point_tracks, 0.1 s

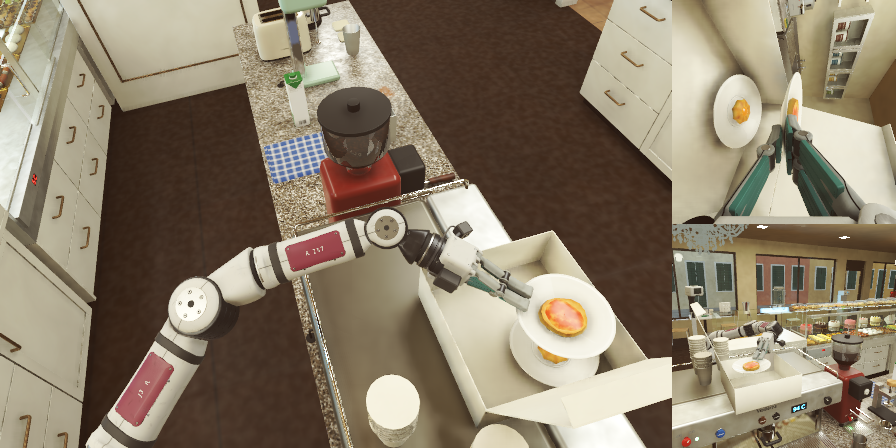R 303 122 754, 88 47 -12, 15 -50 -85, 3. Camera 827, -10 -62 -78
0: (451.6, 261.8, 0.768)
1: (513.8, 298.7, 0.764)
2: (520.7, 293.6, 0.744)

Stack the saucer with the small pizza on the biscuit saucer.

0: (452.3, 263.3, 0.769)
1: (514.8, 299.8, 0.764)
2: (520.8, 295.5, 0.747)
